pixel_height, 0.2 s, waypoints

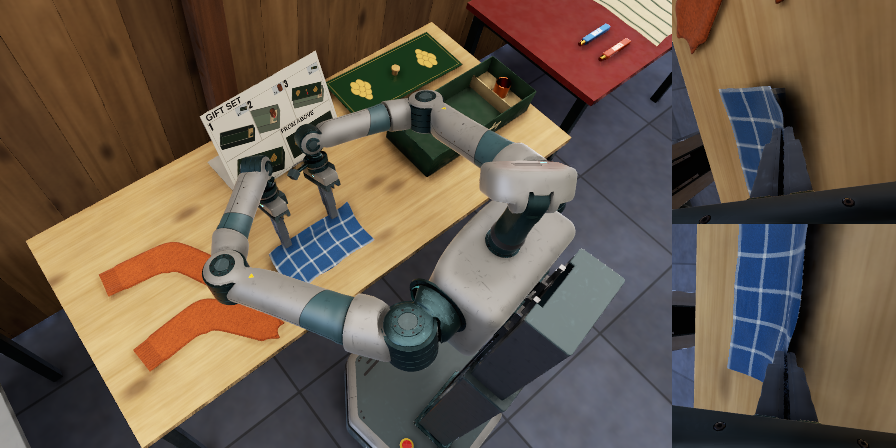R 47 1392 823, 28 88 -38, -53 47 70, 2. L -89 1393 721, 29 88 -38, -52 47 71, 2. Base. Camera 1435, 4 87 49, 100 -4 0

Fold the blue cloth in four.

R327210023500500499503 L280238024499500500502 B500500500
